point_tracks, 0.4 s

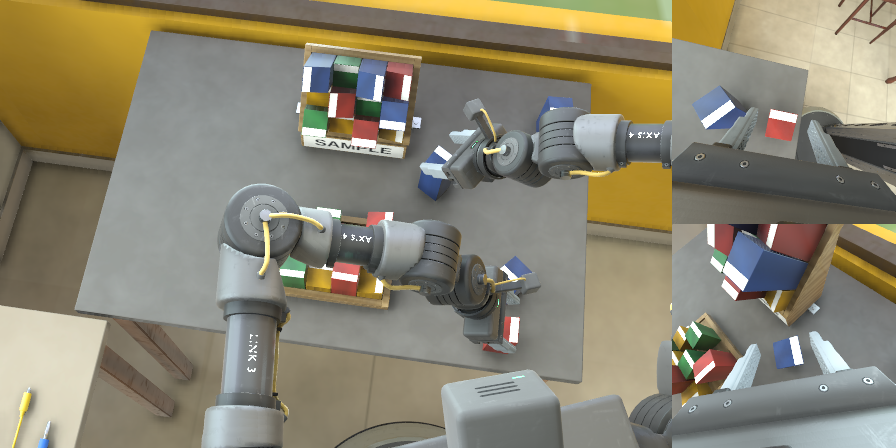R 184 -122 1367, -48 -12 87, 67 -70 27, 70. L 280 161 1279, 54 39 75, -16 92 -36, 70. Base. Camera 1366, 0 -37 -93
0: (486.6, 155.4, 1.263)
1: (425.2, 169.8, 1.355)
2: (458.0, 134.8, 1.379)
10: (478.5, 298.9, 1.189)
11: (506.2, 349.8, 1.263)
12: (510.8, 295.9, 1.296)
base: (0.000, 0.000, 0.000)

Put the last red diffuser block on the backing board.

0: (486.5, 155.4, 1.262)
1: (425.1, 169.8, 1.355)
2: (458.2, 134.7, 1.379)
10: (475.1, 302.9, 1.208)
11: (502.7, 352.7, 1.281)
12: (507.2, 299.4, 1.314)
